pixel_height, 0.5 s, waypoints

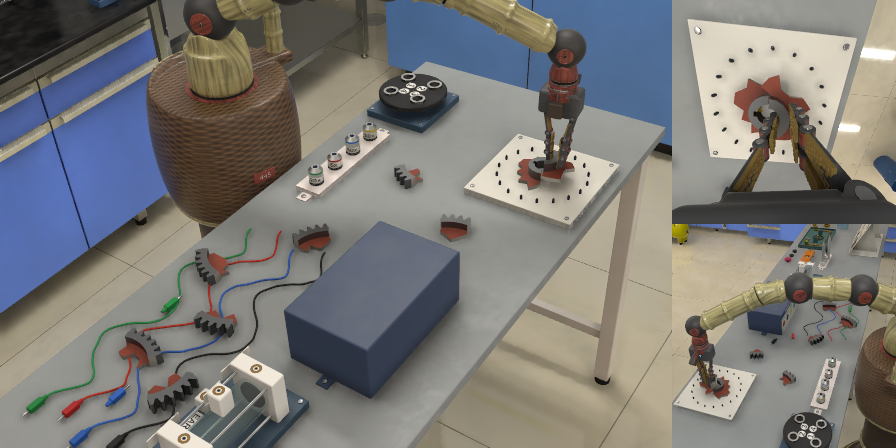R 424 1223 1758, -1 100 0, 88 0 -48, 16. Base. Camera 1304, -5 62 78, 100 7 0

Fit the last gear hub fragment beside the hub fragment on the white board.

R555158071500500500495 B500500500
